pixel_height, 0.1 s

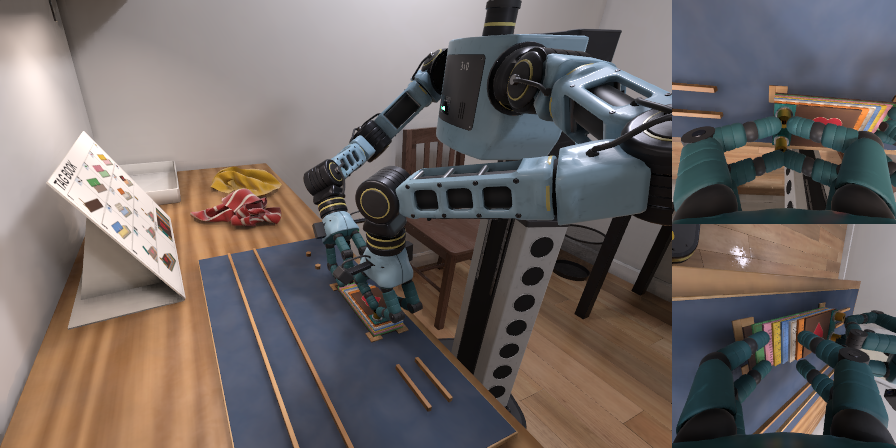R 43 396 588, 29 72 -63, 30 -70 -65, 28, tips 18 -23 131, 19 22 131, -19 22 131, -19 -23 131. L 96 392 478, 10 99 6, -48 0 87, 4, tips 19 10 109, 19 -10 108, -19 -6 107, -19 5 107. Base. Camera 440, 1 43 90, 100 -2 0

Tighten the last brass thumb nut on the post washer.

R353277041499500500503t500497501i500500500m500500500r500497500 L388316046500571499496t500492494i500513490m500509493r500491493 B500500500
